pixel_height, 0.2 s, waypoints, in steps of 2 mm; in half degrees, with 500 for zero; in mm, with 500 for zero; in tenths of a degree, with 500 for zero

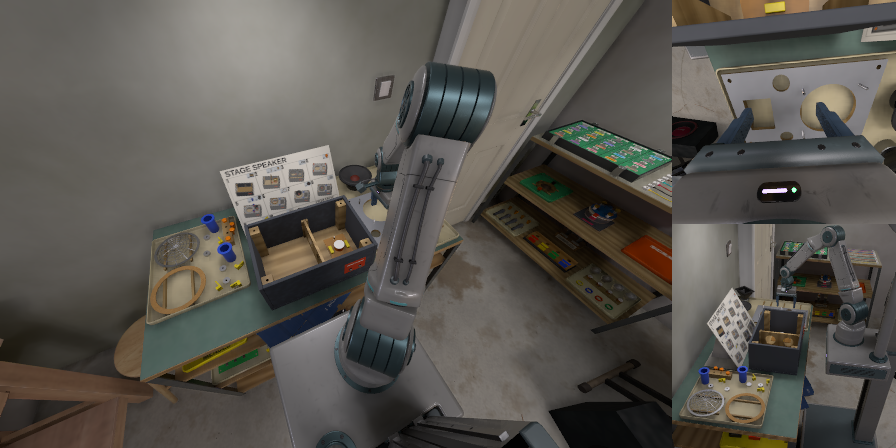R 165 599 558, 5 100 1, -41 1 91, 91. Base. Camera 1598, 0 77 64, 100 0 0

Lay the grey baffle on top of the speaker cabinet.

R387215478499500503500 B500500500
